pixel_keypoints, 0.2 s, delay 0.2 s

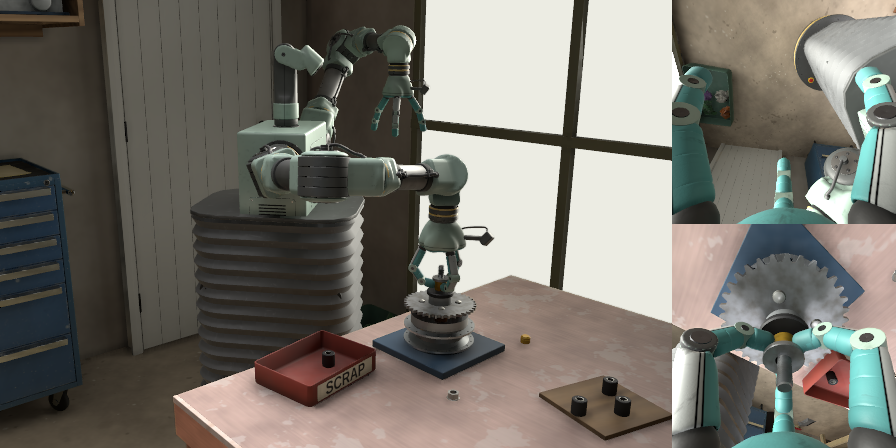R 218 135 1414, 0 97 26, -68 19 -71, 20, tips 0 -19 131, 16 9 130, -15 8 130. L 176 -275 1942, 0 97 26, -17 26 -95, 142, tips 0 82 147, 71 -41 147, -71 -41 147. Base. Camera 636, 0 -97 -26

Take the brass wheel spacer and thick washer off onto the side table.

R606503497607583494600588501t500507498i492495496m508496496 L561293500558361500562351500 B500500500
